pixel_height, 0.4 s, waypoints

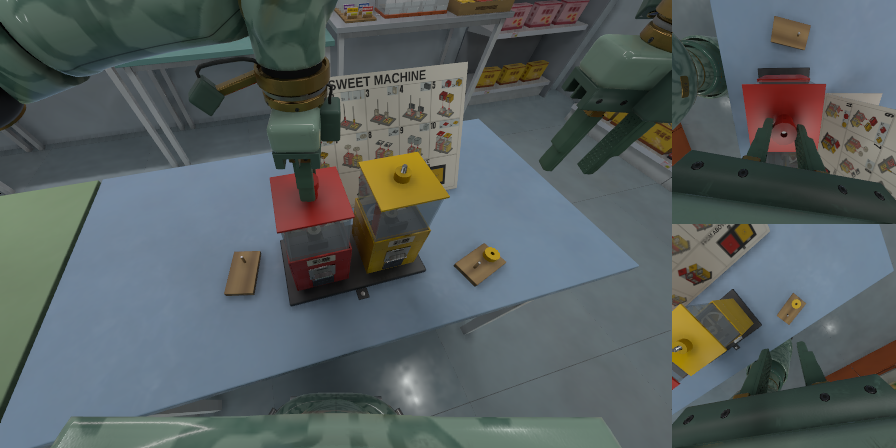R 290 197 240, 0 100 1, 99 0 -13, 36. L -40 246 251, 1 100 0, -2 0 100, 31. Base. Head 0 54. Camera 500, 0 81 59, 100 0 0

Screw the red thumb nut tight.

R571159303 L307182254501605500471 B500500500
